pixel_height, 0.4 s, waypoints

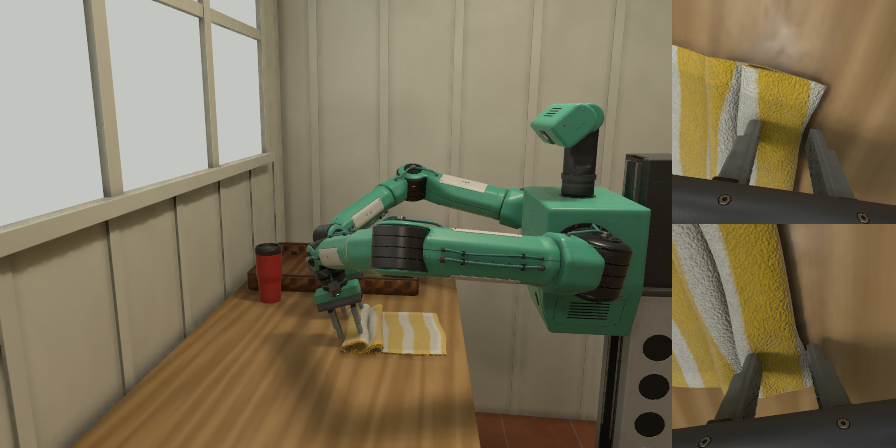R 37 545 1433, 29 96 -4, -95 29 11, 40. L 27 547 1268, 28 96 -4, -95 28 12, 40. Base. Camera 585, 0 21 98, 100 1 0

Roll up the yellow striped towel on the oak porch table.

R351311022500500504500 L350336021500500503500 B500500500
